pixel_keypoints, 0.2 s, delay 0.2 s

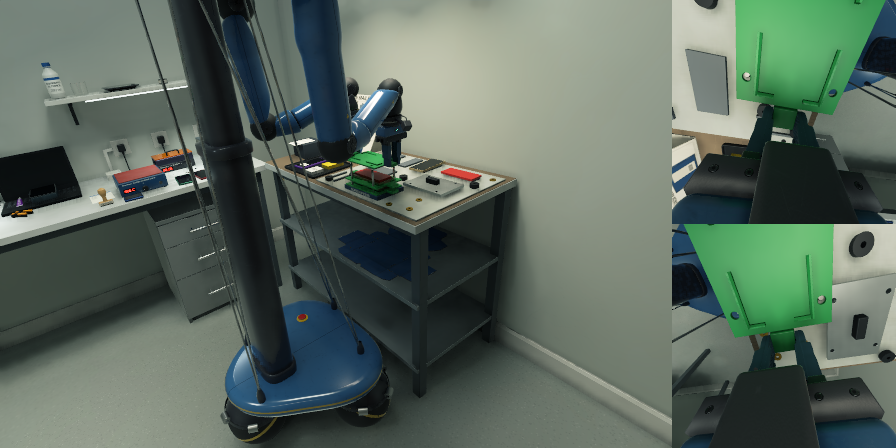R 186 -208 1242, 9 89 44, 80 -33 49, 29. L 63 -273 1401, 9 89 44, -81 33 -49, 29. Base. Camera 1296, -10 -89 -44

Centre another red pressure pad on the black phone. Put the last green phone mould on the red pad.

R553355504550410507559406502 L514345503513394505521391501 B500500500
